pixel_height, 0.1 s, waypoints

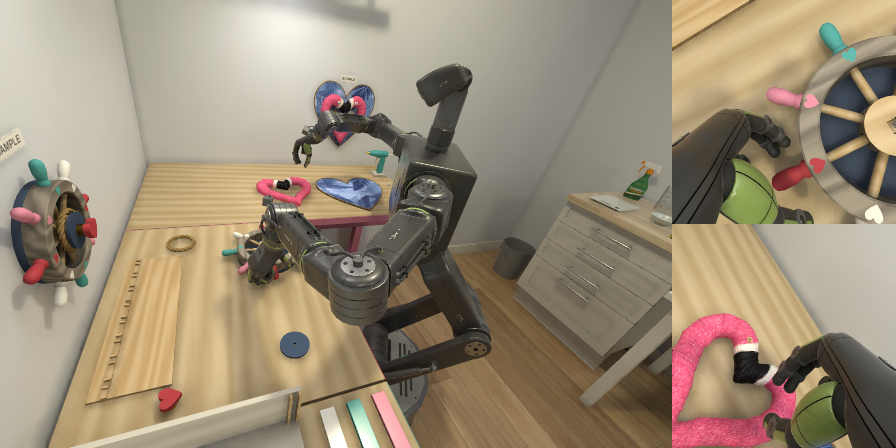R -75 461 1210, 1 100 0, -77 0 64, 28, tips 15 26 124, 23 69 125, 7 69 125, -10 41 66, -21 39 60. L -89 577 645, 38 85 37, 82 -49 30, 66, tips 15 -5 125, 24 -88 126, 6 -85 125, -10 -41 61, -22 -40 55. Base. Camera 609, 8 52 85, 99 -15 0

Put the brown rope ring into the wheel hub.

R301162149500501500501t499499501i500500500m500501499l500501498 L273271032500500500529t500515499i500486500m500477500r500500504l501501504 B500500500
